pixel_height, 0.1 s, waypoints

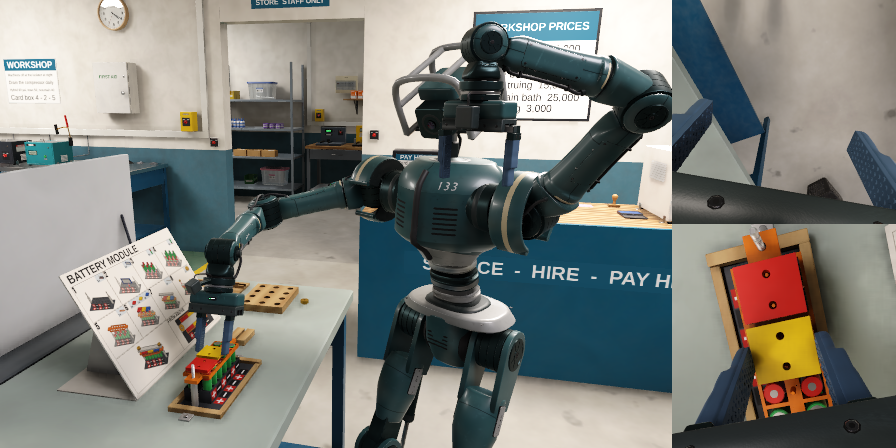R -266 521 1006, -7 94 -33, -98 0 22, 50. L 235 116 845, 0 100 0, 68 0 -73, 110. Base. Camera 610, 0 23 97, 100 -1 0

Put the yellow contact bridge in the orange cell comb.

R212348086500500500490 L474174494 B501500500
